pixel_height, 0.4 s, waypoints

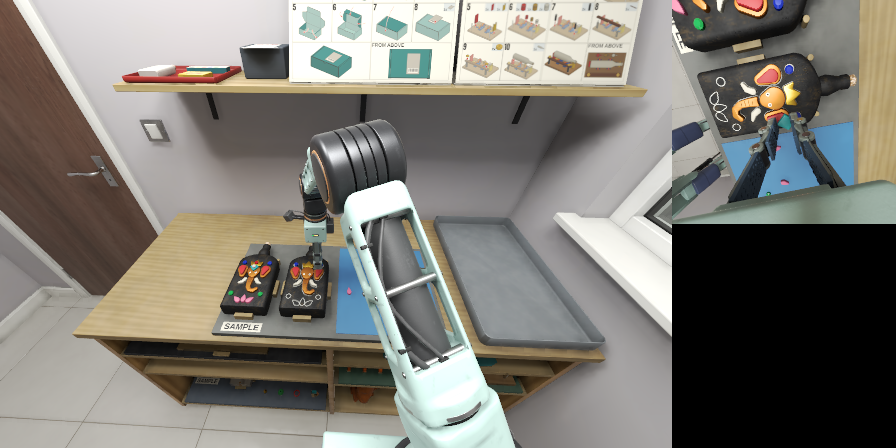R -58 606 545, -1 100 0, -3 0 100, 22. Base. Camera 733, 0 64 77, 100 0 0

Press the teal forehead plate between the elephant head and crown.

R306262118500508500494
